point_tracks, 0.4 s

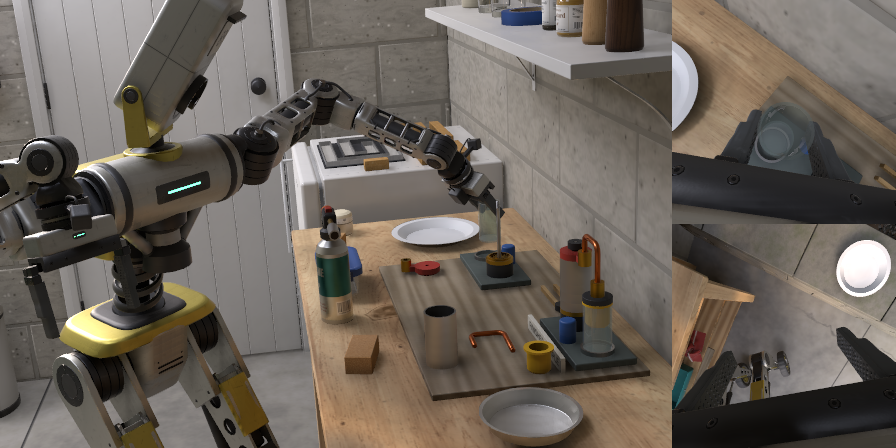R -321 118 1252, 23 96 13, -71 26 -65, 110. L 350 -33 2154, 61 59 54, 52 21 -82, 49. Base. Camera 772, -8 -95 -29
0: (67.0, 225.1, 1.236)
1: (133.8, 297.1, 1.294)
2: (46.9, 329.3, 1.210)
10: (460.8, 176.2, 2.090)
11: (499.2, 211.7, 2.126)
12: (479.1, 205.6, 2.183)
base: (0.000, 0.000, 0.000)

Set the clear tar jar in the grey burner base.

0: (66.9, 225.0, 1.236)
1: (133.8, 297.1, 1.294)
2: (46.8, 329.3, 1.210)
10: (457.4, 185.5, 2.093)
11: (494.5, 220.5, 2.132)
12: (477.1, 215.0, 2.182)
